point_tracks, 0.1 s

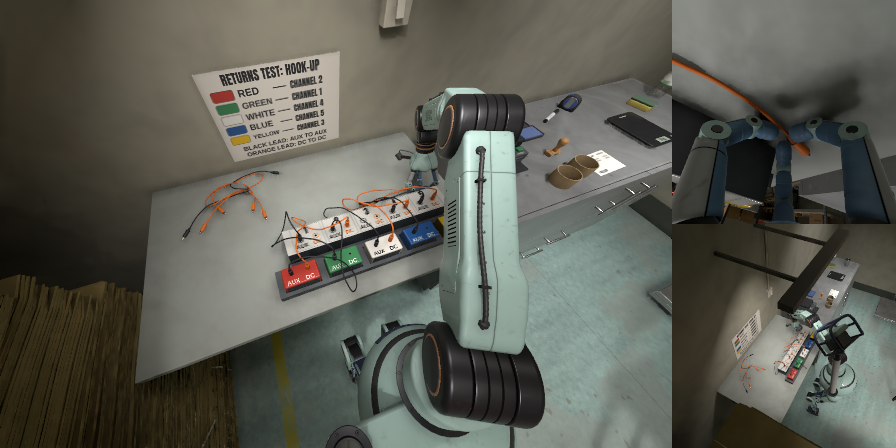R 314 -131 838, 13 76 64, 91 -34 22, 14, tips 0 -15 133, 12 8 132, -14 8 133. Base. Camera 1503, 0 -53 -85
0: (422.8, 157.6, 0.762)
1: (415.1, 189.3, 0.834)
2: (422.6, 186.5, 0.842)
3: (0.000, -0.015, 0.133)
4: (0.012, 0.008, 0.132)
5: (-0.014, 0.008, 0.133)
base: (0.000, 0.000, 0.000)

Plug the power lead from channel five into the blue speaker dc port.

0: (421.8, 160.5, 0.772)
1: (415.3, 191.8, 0.842)
2: (421.0, 189.7, 0.848)
3: (0.000, -0.011, 0.133)
4: (0.010, 0.006, 0.133)
5: (-0.009, 0.006, 0.133)
